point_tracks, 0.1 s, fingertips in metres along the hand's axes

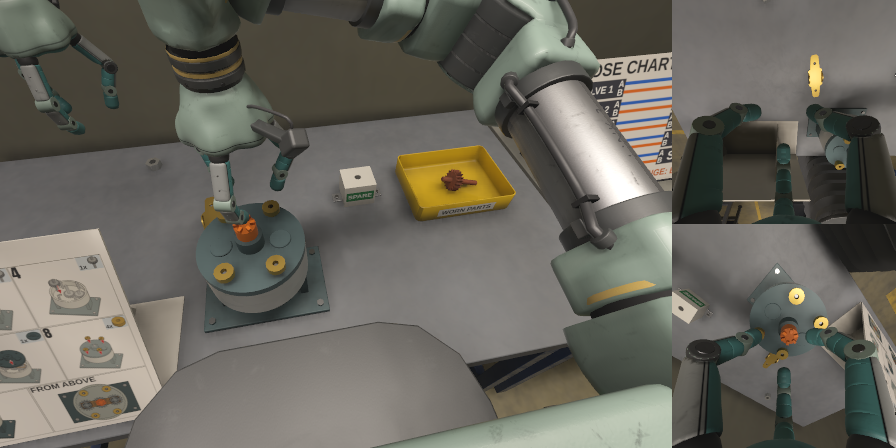R -111 -42 411, 0 61 79, -90 34 -27, 57, tips 0 -37 146, 32 18 146, -31 18 146. L -372 -168 481, 0 61 79, 76 -52 40, 59, tips 0 37 147, 33 -19 147, -32 -19 147. Camera 568, 0 -61 -79
0: (220.4, 103.9, 0.316)
1: (275.6, 180.4, 0.422)
2: (215.8, 199.7, 0.401)
3 thumb: (0.000, -0.037, 0.146)
4 index: (0.032, 0.018, 0.146)
5 middle: (-0.031, 0.018, 0.146)
10: (19.4, 17.5, 0.386)
11: (109.3, 98.4, 0.497)
12: (52.0, 118.6, 0.465)
13 thumb: (0.000, 0.037, 0.147)
14 index: (0.033, -0.019, 0.147)
15 middle: (-0.032, -0.019, 0.147)

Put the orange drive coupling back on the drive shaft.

0: (284.2, 91.0, 0.299)
1: (326.1, 174.0, 0.405)
2: (264.7, 194.5, 0.383)
3 thumb: (0.000, -0.037, 0.147)
4 index: (0.033, 0.019, 0.146)
5 middle: (-0.033, 0.019, 0.147)
10: (20.2, 17.2, 0.386)
11: (109.7, 98.2, 0.497)
12: (52.5, 118.2, 0.465)
